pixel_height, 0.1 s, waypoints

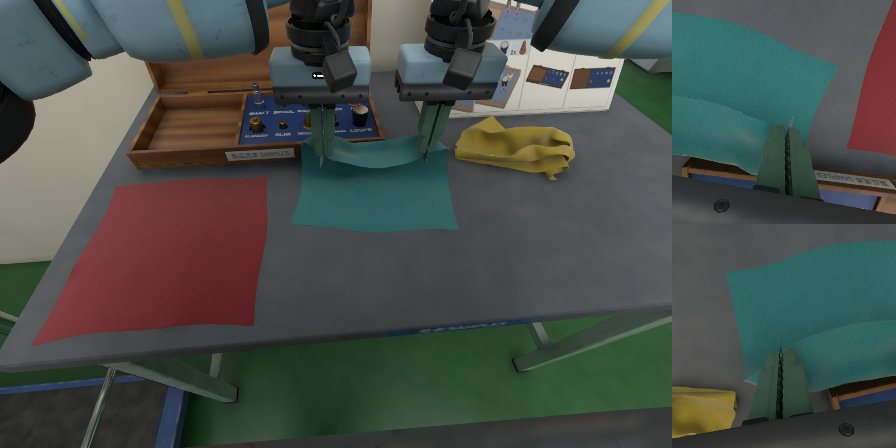R 132 257 341, 1 100 -5, -100 1 -3, 2. L -18 258 336, 0 100 -6, -100 0 -2, 2. Base. Head -4 53. Camera 353, 0 80 60, 100 0 0

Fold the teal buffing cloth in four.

R423159073505500500501 L323162071496500500499 B500500500
